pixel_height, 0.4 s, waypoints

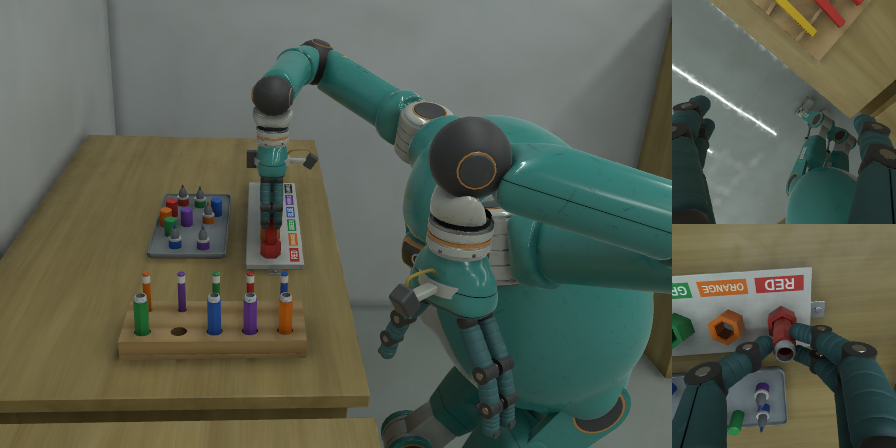R -93 566 1287, 1 100 -4, 8 -4 -100, 14, tips 0 -18 145, 12 13 147, -12 13 147. L 128 439 618, 0 100 0, -65 0 76, 126, tips 0 75 145, 12 -74 147, -12 -74 147. Base. Camera 653, 2 40 91, 100 -5 0

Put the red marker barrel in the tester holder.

R270205115500499500516t500494500i500510500m500510500 L439378215 B500500500
